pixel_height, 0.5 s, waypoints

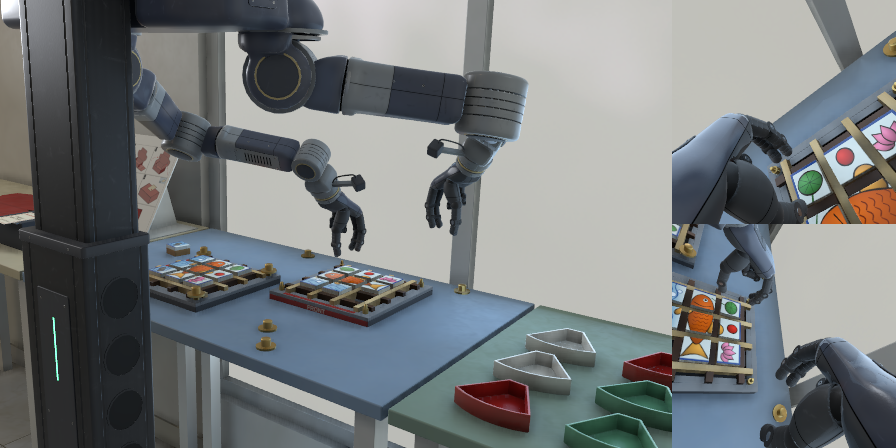R 229 318 1370, 1 100 0, -40 0 91, 50, tips 15 14 125, 24 78 125, 7 79 126, -10 40 66, -21 39 60. L 33 405 1494, 0 100 0, -60 0 -80, 48, tips 15 -15 124, 24 -78 125, 6 -78 125, -10 -41 66, -21 -39 59. Base. Camera 491, 1 23 97, 100 -2 0

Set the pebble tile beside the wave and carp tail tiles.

R442223174500500500501t499500500i500501500m500500500r500500500l500500500 L345246087500500500501t500500500i500500500m500500500r500500500l500500499 B502488466
